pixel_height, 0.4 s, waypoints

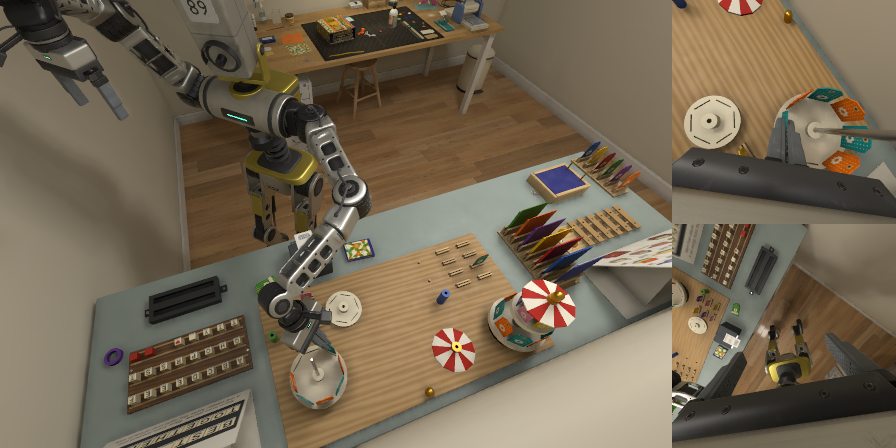R -493 356 556, 0 100 0, -90 0 44, 110. L -45 791 190, 46 86 -22, -44 1 -90, 1. Base. Camera 921, -2 82 58, 100 2 0

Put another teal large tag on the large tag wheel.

R099104565 L325344122499500500499
